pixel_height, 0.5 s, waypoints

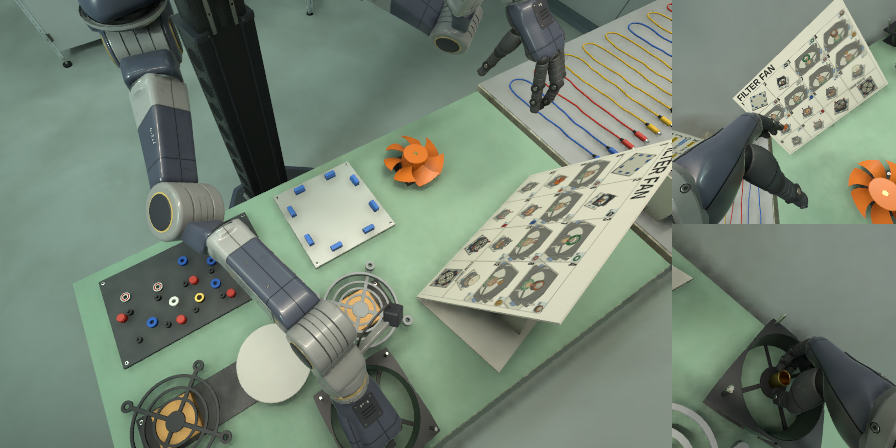R 61 658 -2, 0 100 -1, 59 -1 -81, 24, tips 15 26 124, 24 66 125, 6 65 126, -10 40 66, -21 39 60. L 309 439 509, 0 100 0, -65 0 76, 96, tips 15 12 123, 21 -106 124, 4 -106 125, -13 -107 122, -28 -104 102. Base. Camera 680, 0 88 47, 100 0 0

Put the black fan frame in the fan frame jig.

R372411022500500500479t501513497i499492498m500492498r500500497l500500498 L509086241
